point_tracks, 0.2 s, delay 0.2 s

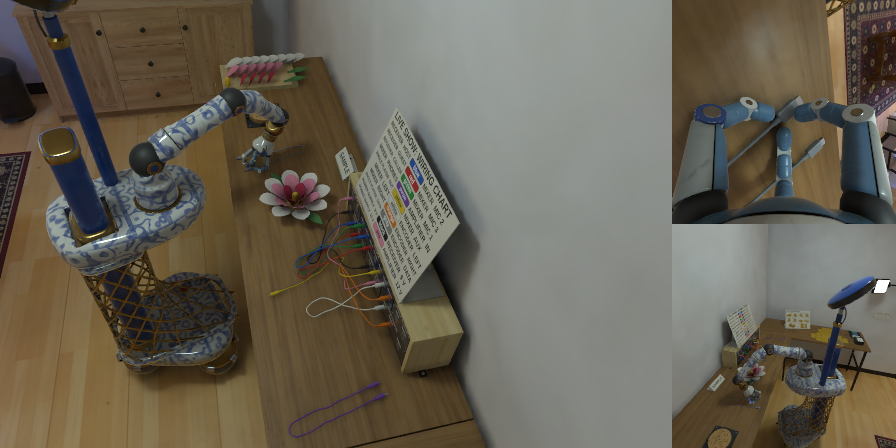R -355 -236 2114, -52 76 39, -79 -60 12, 24, tips 0 -20 133, 17 10 133, -17 10 133. Base. Camera 1430, 5 -67 -74
0: (263.6, 143.2, 2.067)
1: (254.2, 169.8, 2.112)
2: (246.2, 163.6, 2.117)
3: (0.000, -0.020, 0.133)
4: (0.017, 0.010, 0.133)
5: (-0.017, 0.010, 0.133)
base: (0.000, 0.000, 0.000)

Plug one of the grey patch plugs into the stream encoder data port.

0: (263.6, 144.1, 2.071)
1: (252.9, 169.5, 2.117)
2: (247.5, 165.4, 2.120)
3: (0.000, -0.013, 0.133)
4: (0.011, 0.006, 0.133)
5: (-0.010, 0.006, 0.132)
